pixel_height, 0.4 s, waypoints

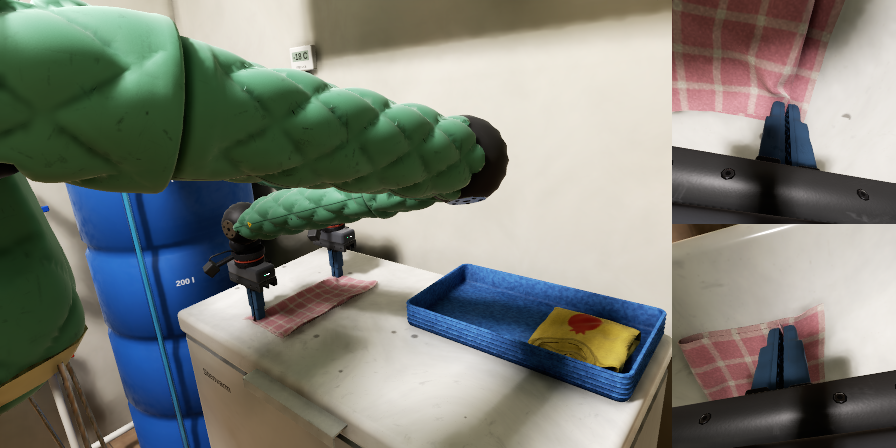R -218 483 905, 0 100 0, -72 0 69, 3. L -44 490 1103, 0 100 0, -72 0 70, 2. Base. Camera 504, -3 31 95, 100 10 0

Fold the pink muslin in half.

R256312020500501500517 L335271013500499500518 B500499500
